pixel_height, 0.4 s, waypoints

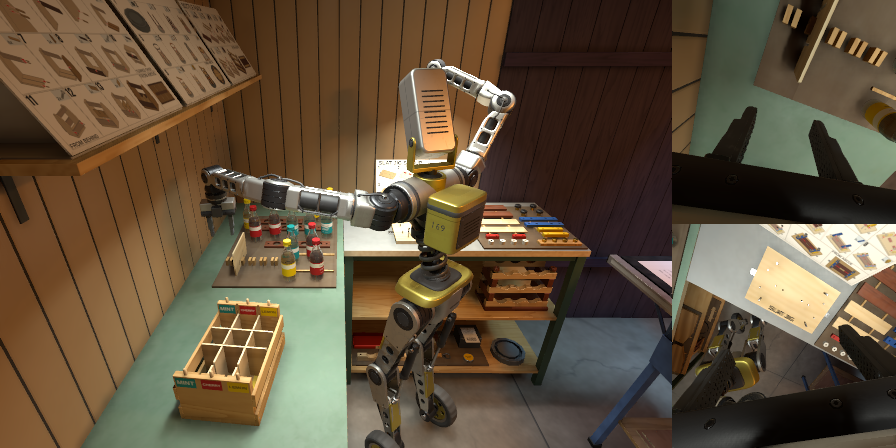R 387 317 1548, 0 100 0, 74 0 67, 110. L -401 611 1149, 1 100 0, 99 -1 14, 56. Base. Camera 826, 0 45 89, 100 0 0

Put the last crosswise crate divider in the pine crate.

R429122509500500500500 L221231215500500500500 B500500421
